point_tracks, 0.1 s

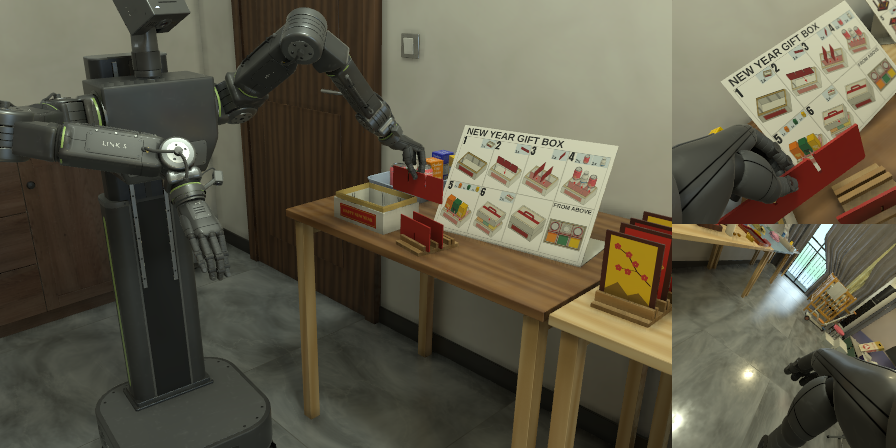R -225 72 1146, 2 94 35, 57 28 -77, 81, tips 13 -10 103, 18 89 104, 3 90 105, -11 90 102, -24 88 86. L 212 -130 1656, 18 96 20, -82 26 -50, 0, tips 13 -34 105, 19 -46 105, 5 -45 105, -8 -34 49, -18 -34 45. Base. Camera 1386, -2 -94 -35
0: (205.6, 199.7, 1.104)
1: (200.5, 253.6, 1.185)
2: (223.7, 271.5, 1.107)
3: (0.013, -0.010, 0.103)
4: (0.018, 0.089, 0.104)
5: (0.003, 0.090, 0.105)
6: (-0.011, 0.090, 0.102)
7: (-0.024, 0.088, 0.086)
10: (408.3, 128.6, 1.632)
11: (412.6, 174.6, 1.651)
12: (418.4, 172.9, 1.661)
13: (0.013, -0.034, 0.105)
14: (0.019, -0.046, 0.105)
15: (0.005, -0.045, 0.105)
16: (-0.008, -0.034, 0.049)
17: (-0.018, -0.034, 0.045)
base: (0.000, 0.000, 0.000)

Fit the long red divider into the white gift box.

0: (205.8, 199.7, 1.104)
1: (200.6, 253.5, 1.184)
2: (223.8, 271.4, 1.107)
10: (390.9, 120.8, 1.674)
11: (395.4, 165.8, 1.693)
12: (401.0, 164.1, 1.704)
13: (0.014, -0.046, 0.100)
14: (0.018, -0.040, 0.103)
15: (0.005, -0.039, 0.102)
16: (-0.008, -0.034, 0.048)
17: (-0.018, -0.035, 0.043)
